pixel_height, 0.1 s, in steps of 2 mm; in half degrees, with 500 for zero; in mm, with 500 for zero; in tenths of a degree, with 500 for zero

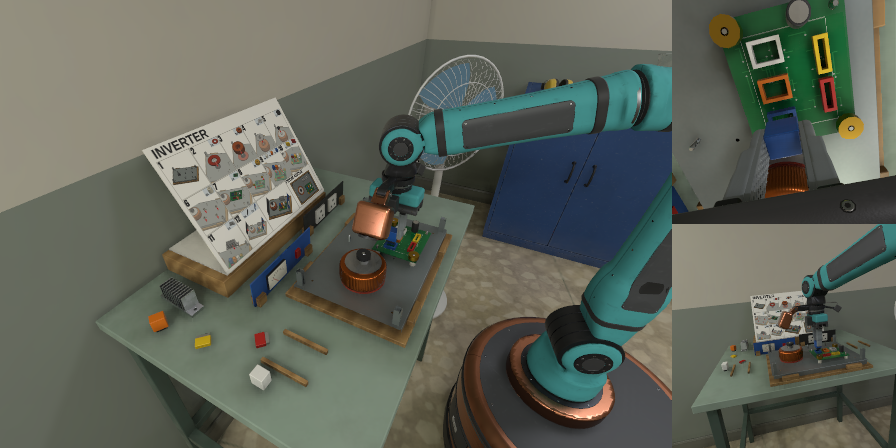R 128 471 633, 0 100 0, 88 0 -48, 27. Base. Camera 1385, -1 58 82, 100 1 0

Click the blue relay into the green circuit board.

R391231456500500500487 B500500500
